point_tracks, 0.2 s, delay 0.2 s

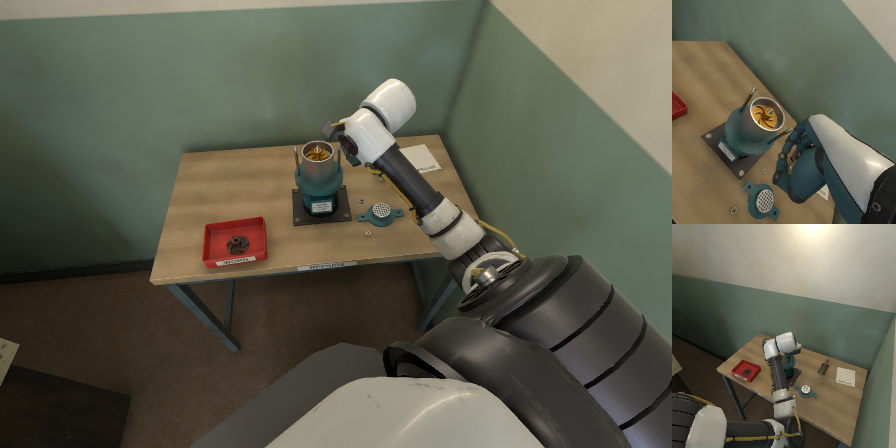R 32 -153 730, 0 58 81, -39 -75 54, 2, tips 18 34 107, 18 57 108, 6 45 63, -10 43 56, -22 42 51. Base. Head -36 54. Camera 732, 0 -59 -81
0: (351.1, 113.4, 0.633)
1: (350.8, 160.9, 0.725)
2: (346.9, 155.0, 0.736)
3: (0.018, 0.034, 0.107)
4: (0.018, 0.057, 0.108)
5: (0.006, 0.045, 0.063)
6: (-0.010, 0.043, 0.056)
7: (-0.022, 0.042, 0.051)
base: (0.000, 0.000, 0.000)
head: (-0.630, 0.934)

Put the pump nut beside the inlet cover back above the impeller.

0: (319.6, 95.2, 0.656)
1: (322.9, 143.4, 0.747)
2: (320.0, 138.4, 0.758)
3: (0.021, 0.058, 0.092)
4: (0.023, 0.036, 0.092)
7: (-0.021, 0.041, 0.052)
